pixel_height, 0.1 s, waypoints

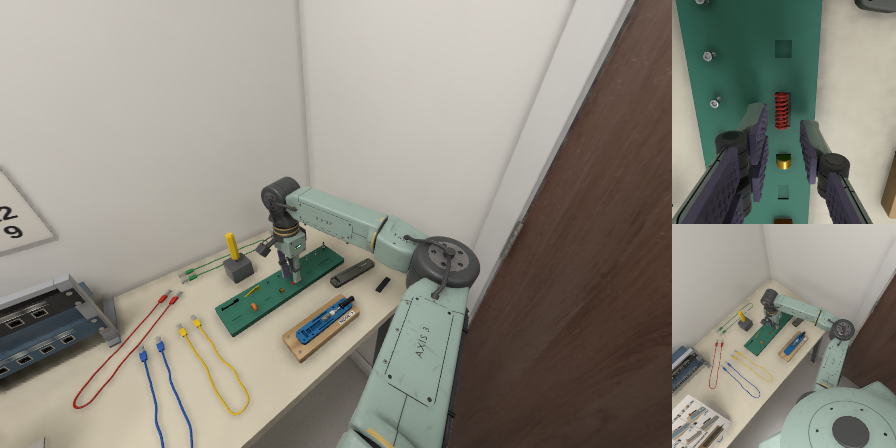R -121 508 496, 0 100 -1, 69 -1 -73, 24. Base. Camera 566, 0 57 82, 100 0 0

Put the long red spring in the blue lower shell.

R292274049501500500500 B500500499
